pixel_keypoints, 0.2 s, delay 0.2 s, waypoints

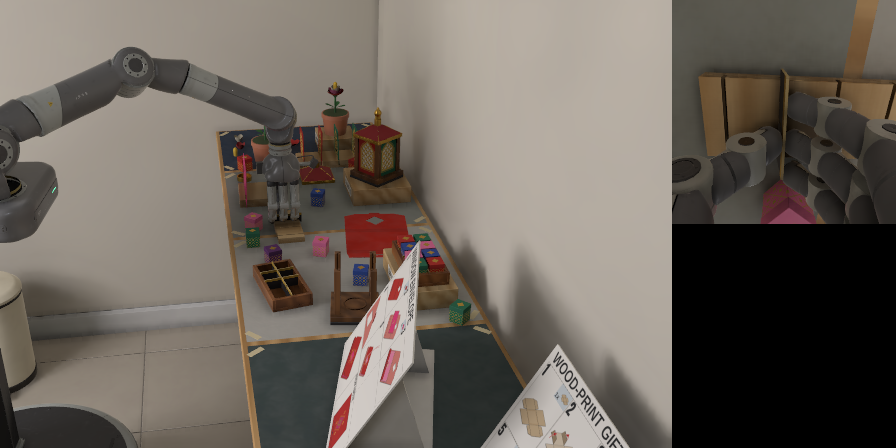R -147 -30 2400, 1 91 42, 18 41 -90, 0, tips 0 -13 176, 30 10 178, 0 9 178, -30 10 178. Base. Camera 1087, 0 -89 -45

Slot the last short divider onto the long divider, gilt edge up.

R443407480445468481446472481t500510496i500495498m500493497r500495498 B500500500
